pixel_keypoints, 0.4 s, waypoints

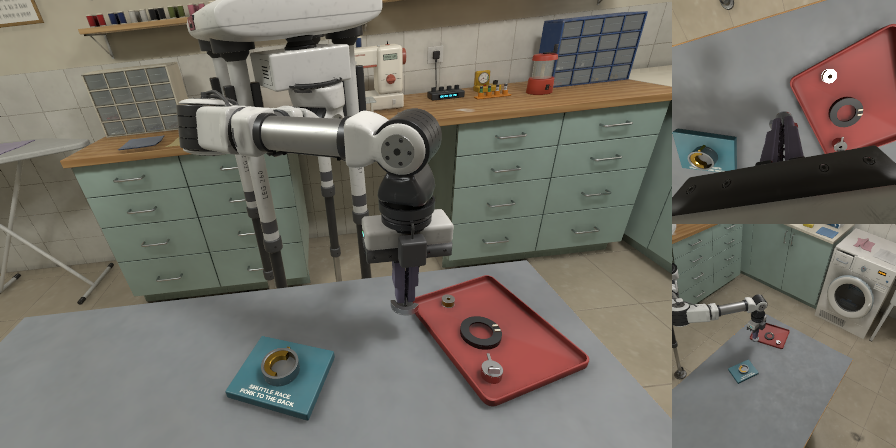R 101 99 521, 8 87 49, 100 -10 1, 4. Camera 1275, -10 -87 -49

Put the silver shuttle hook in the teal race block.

R507519450507633446518623465
